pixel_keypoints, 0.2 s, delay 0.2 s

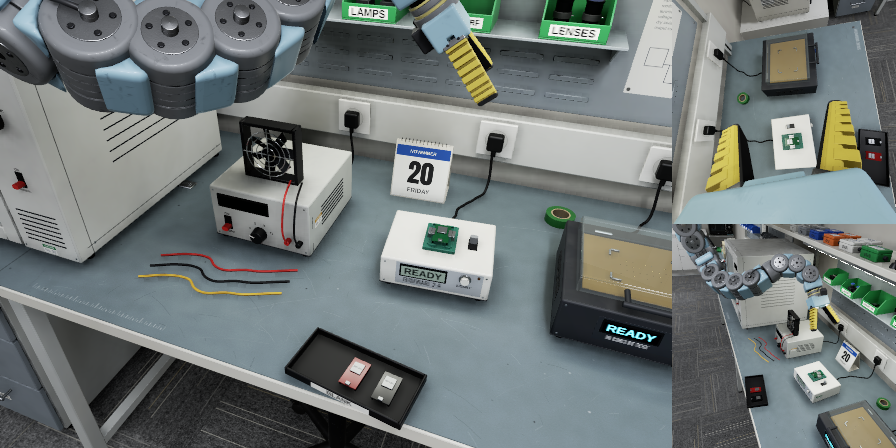R 225 -207 772, 63 69 36, -19 58 -79, 92. Base. Camera 672, 0 -81 -58

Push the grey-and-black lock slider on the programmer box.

R610191506654273497652314498
